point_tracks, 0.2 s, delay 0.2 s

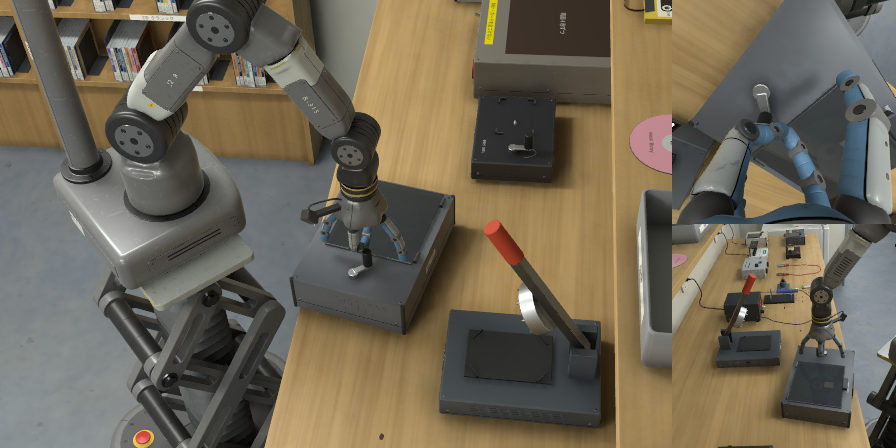R 45 35 1716, 7 70 71, 38 -68 63, 0, tips 0 -3 120, 69 0 124, 0 4 122, -69 0 124. Camera 1364, -9 -70 -71
0: (358.6, 192.0, 1.631)
1: (360.3, 248.3, 1.710)
2: (364.6, 239.9, 1.723)
3: (0.000, -0.003, 0.120)
4: (0.069, 0.000, 0.124)
5: (0.000, 0.004, 0.122)
6: (-0.069, 0.000, 0.124)

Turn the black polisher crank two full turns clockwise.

0: (367.7, 207.4, 1.606)
1: (369.2, 263.7, 1.685)
2: (373.5, 255.0, 1.698)
3: (0.000, 0.024, 0.096)
4: (0.075, 0.000, 0.122)
5: (0.000, -0.035, 0.077)
6: (-0.074, 0.000, 0.122)
